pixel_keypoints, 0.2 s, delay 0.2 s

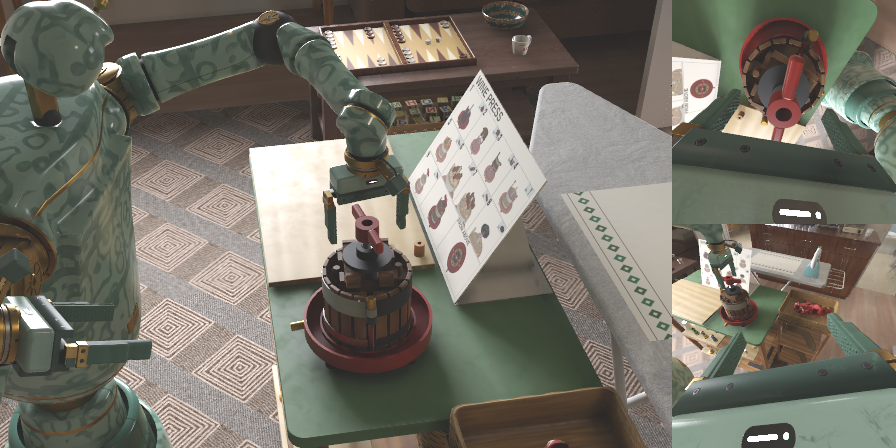R -245 121 1059, 83 4 56, 53 26 -80, 110. L 51 6 1549, 3 81 59, -95 20 -24, 110. Base. Camera 1172, -3 -80 -60

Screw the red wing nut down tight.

R178661500 L527420491493523492564498492 B500500500
